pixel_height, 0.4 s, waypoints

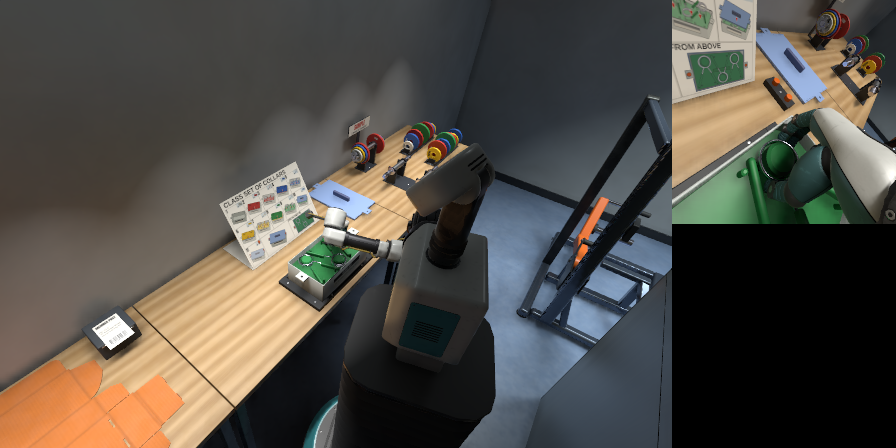R 41 999 1071, -5 100 2, 22 -1 98, 52, tips 16 13 124, 24 81 125, 5 80 124, -10 43 56, -22 42 51. Base. Camera 1099, 4 65 76, 100 -5 0

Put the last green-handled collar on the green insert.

R332236098500498500510t500493500i500506500m500506500r500500501l501499501 B500500500
